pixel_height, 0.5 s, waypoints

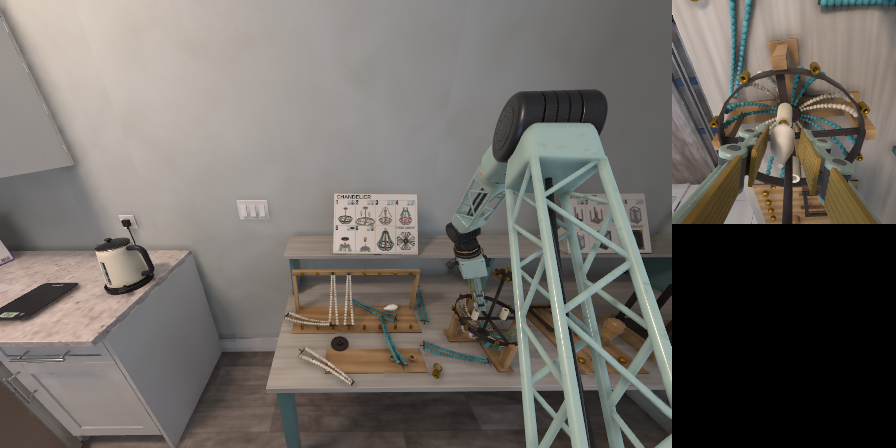R 588 678 704, 37 92 -9, 25 0 97, 42. Base. Camera 881, 0 42 91, 100 0 0

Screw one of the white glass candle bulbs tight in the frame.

R479301204500406500500 B500500500
